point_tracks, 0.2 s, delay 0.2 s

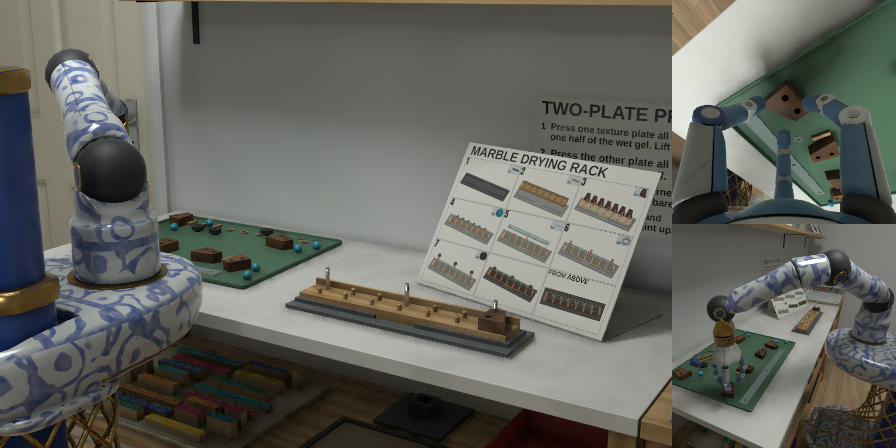R -493 0 2128, 0 97 25, 100 1 -4, 48, tips 0 -32 146, 28 16 147, -28 16 146. Base. Camera 597, -1 -97 -26
0: (113.5, 171.0, 2.098)
1: (101.8, 223.0, 2.129)
2: (131.6, 223.3, 2.126)
3: (0.000, -0.032, 0.146)
4: (0.028, 0.016, 0.147)
5: (-0.028, 0.016, 0.146)
base: (0.000, 0.000, 0.000)

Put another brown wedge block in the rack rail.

0: (114.9, 183.0, 2.107)
1: (103.3, 234.6, 2.138)
2: (132.8, 234.9, 2.136)
3: (0.000, -0.031, 0.146)
4: (0.028, 0.017, 0.146)
5: (-0.027, 0.016, 0.146)
